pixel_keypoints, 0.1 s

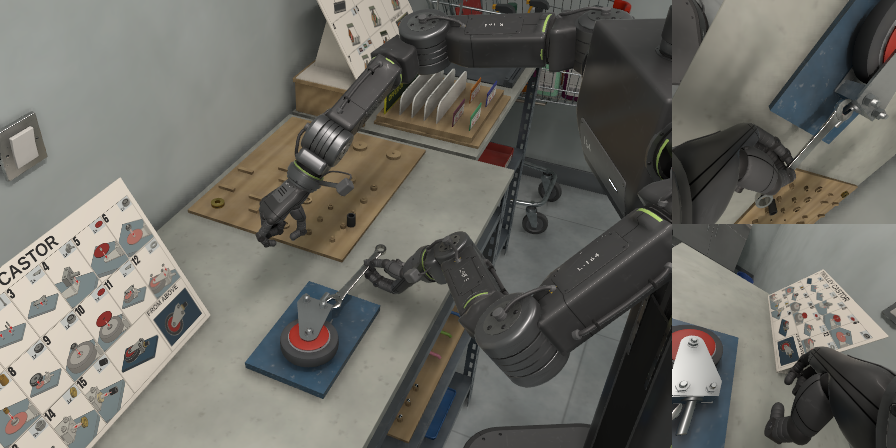R -94 34 1265, 0 79 61, -88 29 -38, 15, tips 14 20 91, 14 59 91, 5 36 62, -9 34 56, -18 33 50. L 61 76 1331, -80 -36 47, -2 -78 -63, 0, tips 14 -37 103, 20 -48 105, 6 -46 104, -9 -35 47, -18 -35 43. Base. Camera 938, 0 -79 -61

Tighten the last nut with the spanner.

R443444500456522501436532499t499500500i500500500m500500500r500500500l500500500 L586600498530554497530569499t500487494i499507497m499508496r500500500l501501501 B500500500
